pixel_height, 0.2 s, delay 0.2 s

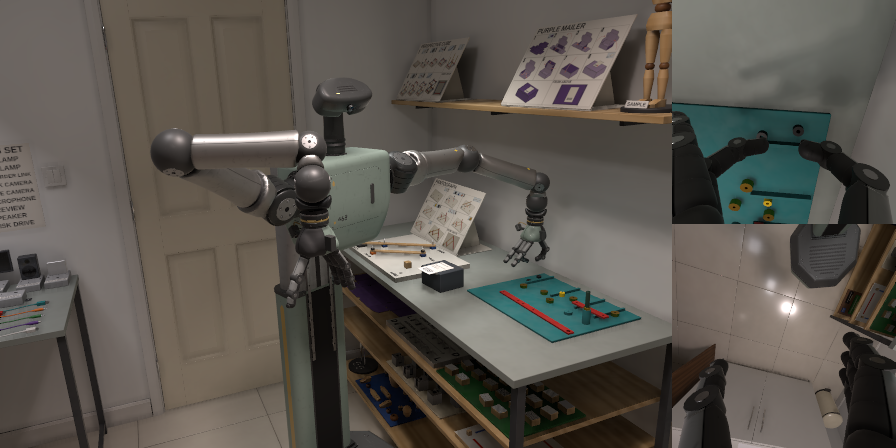R -61 449 1084, 0 100 0, 75 1 66, 126, tips 0 -75 145, 23 74 147, 0 74 147, -23 74 147. L 703 729 1930, -4 100 -2, 94 4 33, 30, tips 0 24 129, 23 -102 130, 0 -23 130, -23 -101 131. Base. Camera 800, -1 27 96, 100 5 0

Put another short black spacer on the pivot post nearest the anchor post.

R318289351 L538269038501515499500t500500500i500498499m500501501r500498498 B500500500
